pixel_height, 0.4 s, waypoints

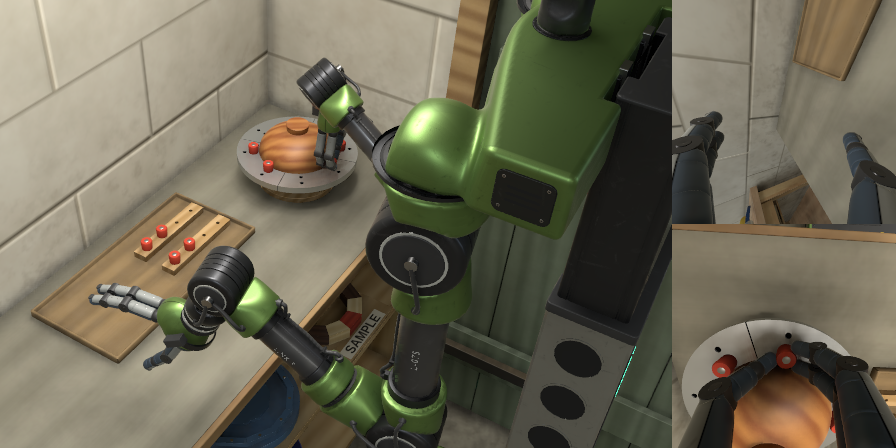R 39 1078 1456, 0 100 0, -38 0 -92, 14, tips 0 -16 145, 12 16 146, -12 15 146. L -278 1000 889, -84 46 28, 44 89 -15, 126, tips 0 75 145, 12 -74 147, -12 -74 147. Base. Camera 1180, 3 65 76, 100 -4 0

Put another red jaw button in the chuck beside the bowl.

R331159099500500500486t500504498i500496498m500497499 L126329180500500500500 B500500500
